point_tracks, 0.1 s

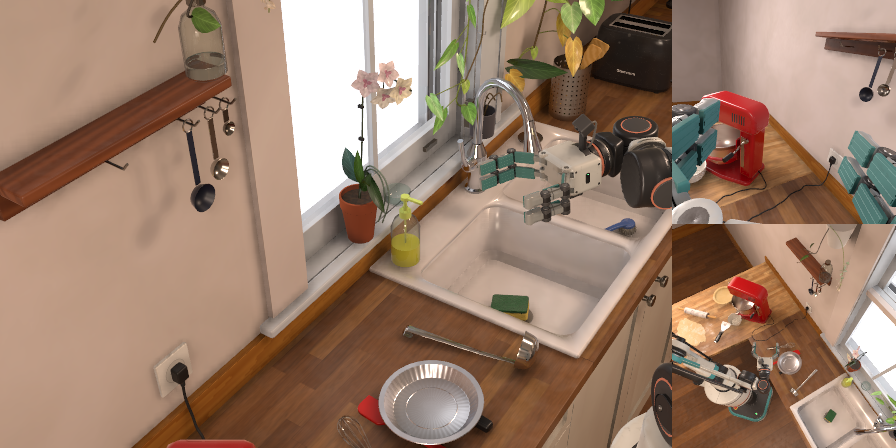R 260 -48 1348, -91 33 -25, -38 -43 82, 120. Camera 1386, -5 -81 -59
0: (565.4, 168.5, 1.378)
1: (525.9, 211.3, 1.291)
2: (477.8, 175.3, 1.406)

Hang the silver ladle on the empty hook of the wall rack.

0: (564.3, 177.3, 1.389)
1: (525.0, 220.3, 1.302)
2: (477.4, 183.8, 1.416)
